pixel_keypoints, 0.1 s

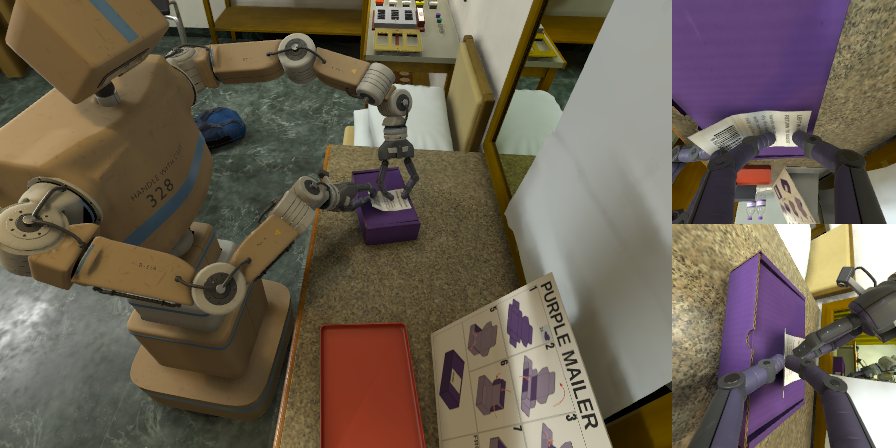R 88 -70 985, 68 -5 74, 57 -60 -56, 0, tips 0 -6 145, 0 7 146. L 165 -77 1006, 8 95 31, 99 -12 8, 18, tips 0 18 145, 0 -17 145. Base. Camera 785, 0 -66 -75

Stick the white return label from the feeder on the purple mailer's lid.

R502458499530461499535454499t500504498i500494498 L558393507562458507555460508t500492497i500512497 B500500500
